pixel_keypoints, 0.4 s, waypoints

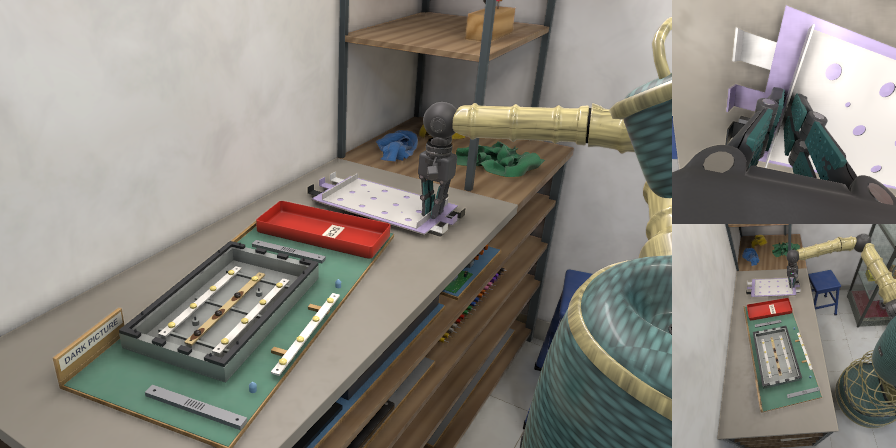R 246 -41 1624, -2 89 45, -83 -27 49, 13. Camera 741, 1 -89 -46

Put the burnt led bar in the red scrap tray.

R600404498600472499592468497
